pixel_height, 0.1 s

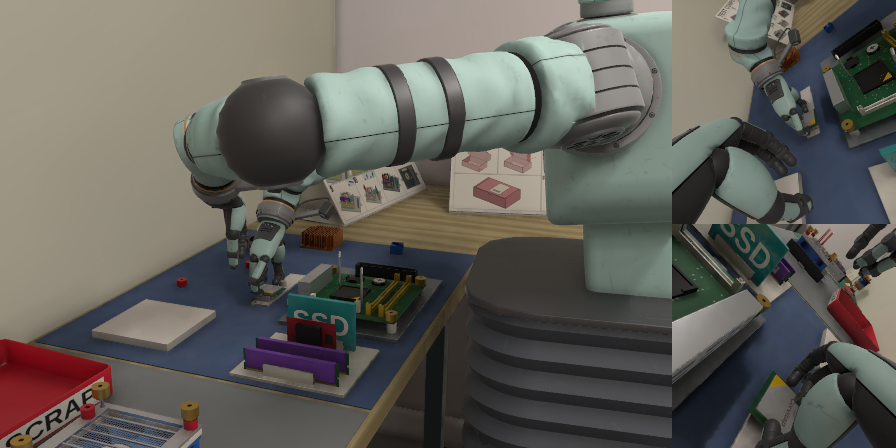R -114 437 1124, -1 100 -2, -41 -2 -91, 24, tips 13 14 90, 13 64 91, 5 36 62. L -142 319 962, 0 100 0, 6 0 -100, 28, tips 13 -19 105, 20 -60 106, 6 -59 105. Base. Camera 449, 0 27 96, 100 0 0

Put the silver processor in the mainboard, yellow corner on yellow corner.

R267292011500500500499t500502500i500500500m500500500 L234255130500500500501t500501500i500500500m500500500 B500500500
